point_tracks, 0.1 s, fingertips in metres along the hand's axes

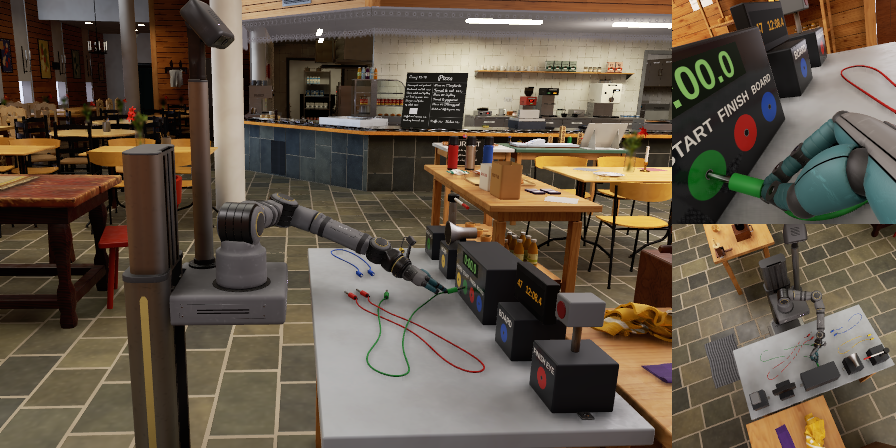R 299 183 1625, 86 49 18, 7 23 -97, 0, tips 13 34 104, 15 42 105, 5 36 61. Base. Camera 588, 2 -97 -23
0: (405.9, 268.1, 1.603)
1: (440.8, 287.1, 1.634)
2: (442.6, 289.6, 1.615)
3 thumb: (0.013, 0.034, 0.104)
4 index: (0.015, 0.042, 0.105)
5 middle: (0.005, 0.036, 0.061)
base: (0.000, 0.000, 0.000)

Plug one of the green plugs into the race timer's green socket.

0: (406.5, 266.6, 1.603)
1: (441.3, 285.6, 1.634)
2: (443.1, 288.0, 1.615)
3 thumb: (0.013, 0.040, 0.102)
4 index: (0.016, 0.035, 0.103)
5 middle: (0.005, 0.036, 0.060)
